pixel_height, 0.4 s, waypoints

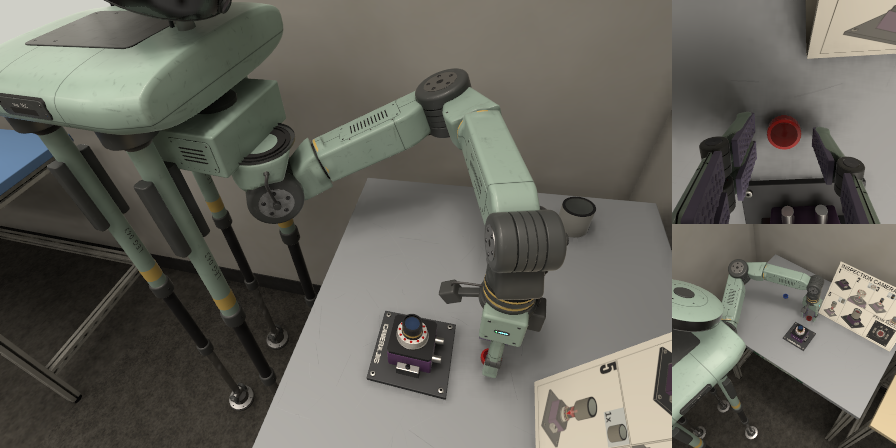R 160 591 308, 0 100 1, -37 0 -93, 48. Base. Camera 624, -10 68 72, 99 14 0

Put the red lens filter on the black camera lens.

R491353023500500500472 B500500500
